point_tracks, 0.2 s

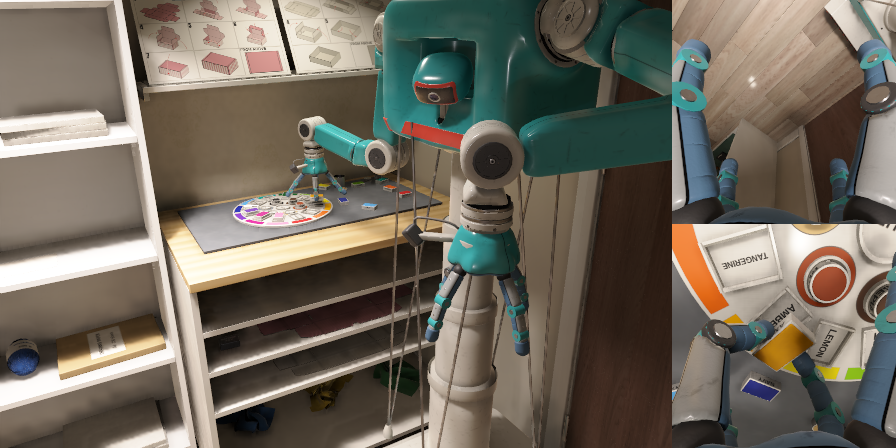R -62 -92 1660, 4 93 36, -1 -36 93, 25, tips 0 -20 123, 90 0 114, 0 19 123, -89 0 114. L 184 120 665, 4 94 35, -44 -30 85, 126, tips 0 73 123, 73 0 123, 0 -73 123, -73 0 123. Base. Camera 550, -4 -94 -35
0: (313.4, 157.5, 1.618)
1: (315.3, 196.5, 1.639)
2: (315.6, 192.2, 1.681)
3: (0.000, -0.020, 0.123)
4: (0.090, 0.000, 0.114)
5: (0.000, 0.019, 0.123)
6: (-0.089, 0.000, 0.114)
10: (484.4, 229.3, 0.623)
11: (443.3, 293.0, 0.727)
12: (521.0, 345.1, 0.603)
13: (0.000, 0.073, 0.123)
14: (0.073, 0.000, 0.123)
15: (0.000, -0.073, 0.123)
16: (-0.073, 0.000, 0.123)
base: (0.000, 0.000, 0.000)

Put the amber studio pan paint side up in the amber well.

0: (312.9, 160.3, 1.614)
1: (314.7, 198.5, 1.642)
2: (315.3, 195.6, 1.670)
3: (0.000, -0.017, 0.122)
4: (0.091, 0.000, 0.113)
5: (0.000, 0.015, 0.121)
6: (-0.093, 0.000, 0.110)
10: (484.4, 229.0, 0.623)
11: (443.3, 292.7, 0.727)
12: (521.0, 344.8, 0.603)
